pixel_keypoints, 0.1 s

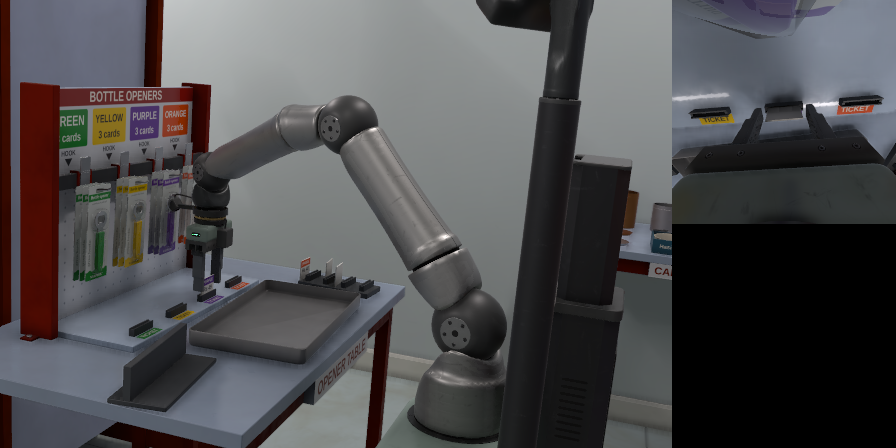R -259 115 1650, -8 98 20, 33 -17 93, 62. Base. Camera 1279, 7 -98 -19

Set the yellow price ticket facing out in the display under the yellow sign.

R377494499
